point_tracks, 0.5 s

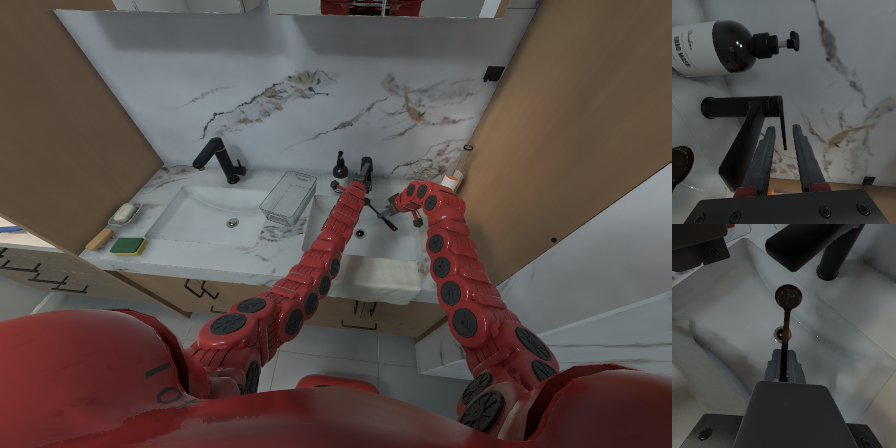R 181 -36 885, -33 24 92, 82 -41 40, 8. L 120 -213 877, 33 -65 68, 1 -72 -69, 25. Camera 738, 0 -62 -79
0: (398.5, 204.5, 0.775)
1: (378.0, 215.4, 0.879)
2: (383.3, 212.6, 0.891)
10: (357.7, 185.2, 0.795)
11: (366.2, 163.6, 0.861)
12: (365.1, 173.7, 0.892)

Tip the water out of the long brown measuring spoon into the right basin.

0: (399.5, 208.3, 0.780)
1: (375.6, 217.4, 0.877)
2: (379.4, 216.8, 0.887)
10: (353.8, 193.4, 0.769)
11: (362.8, 169.3, 0.831)
12: (361.0, 179.1, 0.864)
